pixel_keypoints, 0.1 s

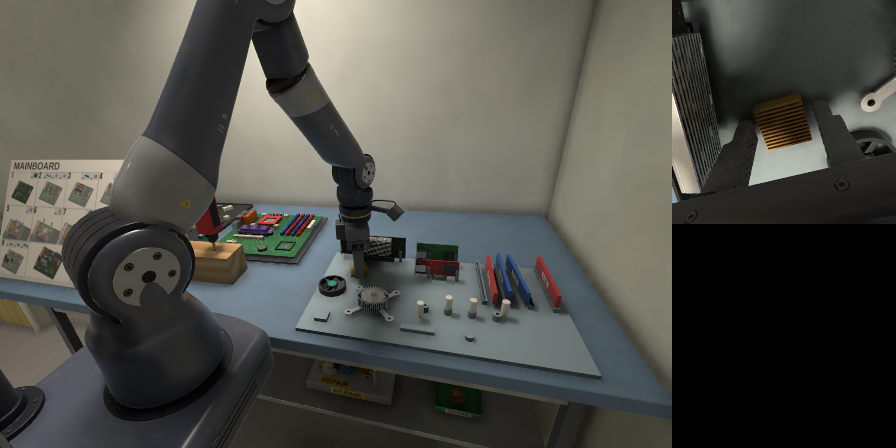R 51 95 732, 7 91 42, 0 42 -91, 49. Base. Camera 424, -7 -90 -42

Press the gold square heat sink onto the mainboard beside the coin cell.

R519489501522556477522567527 B500500500
